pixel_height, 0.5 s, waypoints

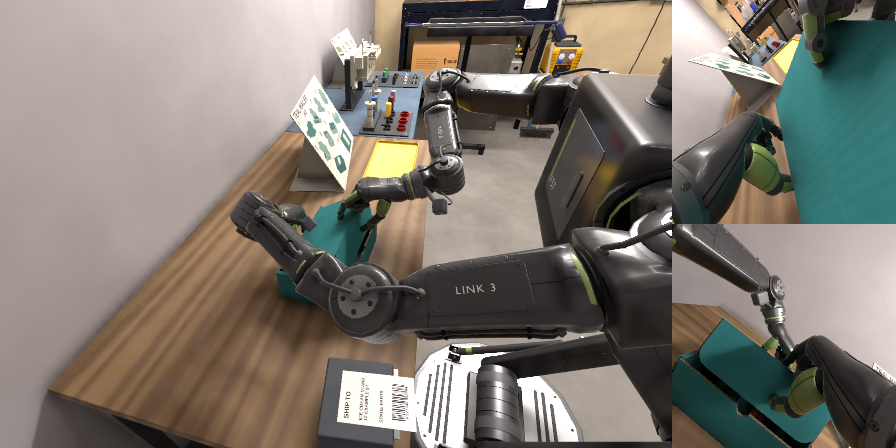R 15 449 555, -54 84 0, -84 -54 9, 29, tips 15 16 124, 15 75 125, 6 44 70, -10 41 63, -22 39 57. L -122 527 585, 3 99 13, -29 13 -95, 37, tips 15 -11 124, 15 -83 125, 6 -43 74, -10 -40 66, -21 -39 59. Base. Camera 592, -3 63 77, 100 5 0

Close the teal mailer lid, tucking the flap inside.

R351221141502499504482t500508499i500494500m500500500r500500500l501501499 L297239065500500500499t501500500i500500500m500500500r500500500l500500499 B500500500
